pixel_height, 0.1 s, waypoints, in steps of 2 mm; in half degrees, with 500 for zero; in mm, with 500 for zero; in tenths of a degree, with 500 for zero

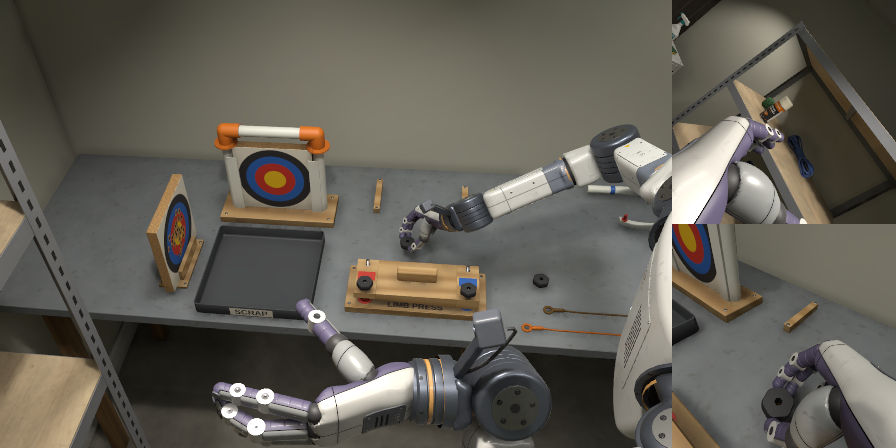R 124 1227 1199, -48 87 -11, -22 0 98, 30, tips 15 23 124, 24 68 126, 6 67 125, -10 41 61, -21 40 55. L -86 538 387, -81 -9 58, 59 0 81, 96, tips 15 12 123, 21 -106 124, 4 -106 125, -13 -107 122, -28 -104 102. Base. Camera 2091, -3 70 72, 100 4 0

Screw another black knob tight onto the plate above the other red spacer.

R391239452500472499486t501516496i499492498m500493497r500500497l500500498 L267351776 B500500500
